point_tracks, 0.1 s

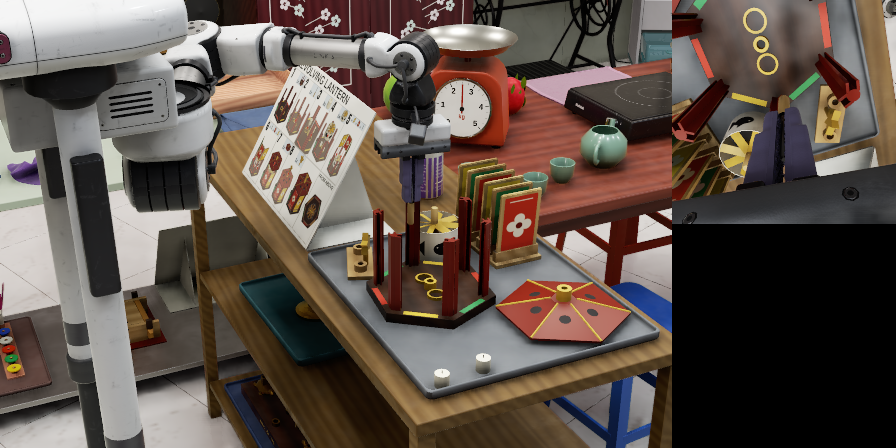R 119 -49 1741, 1 90 44, -97 12 -22, 4. Base. Camera 894, -2 -90 -44
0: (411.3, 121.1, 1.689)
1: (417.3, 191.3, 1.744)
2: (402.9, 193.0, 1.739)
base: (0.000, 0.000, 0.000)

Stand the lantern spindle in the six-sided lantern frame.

0: (427.4, 145.6, 1.676)
1: (432.1, 215.7, 1.730)
2: (420.1, 217.3, 1.726)
